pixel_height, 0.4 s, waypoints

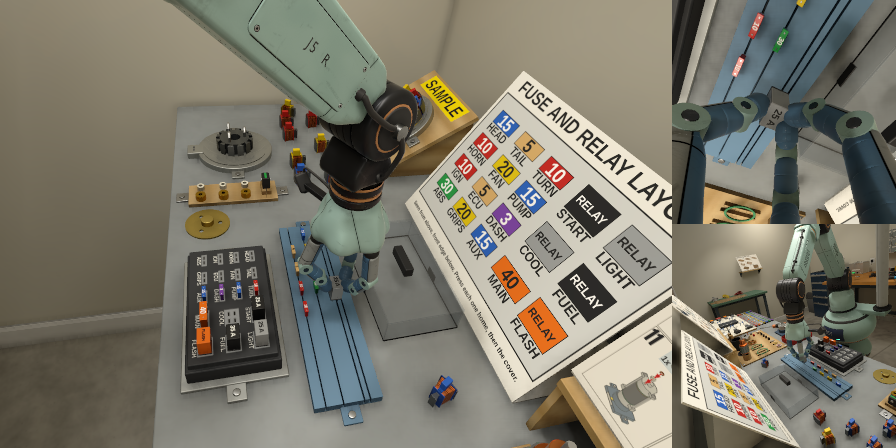R 48 450 391, 0 100 0, 97 0 22, 7, tips 0 -20 145, 5 5 143, -4 5 143. Base. Camera 520, 6 66 75, 100 -9 0

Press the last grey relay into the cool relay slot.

R276272112500500499535t500537474i465478459m535477459
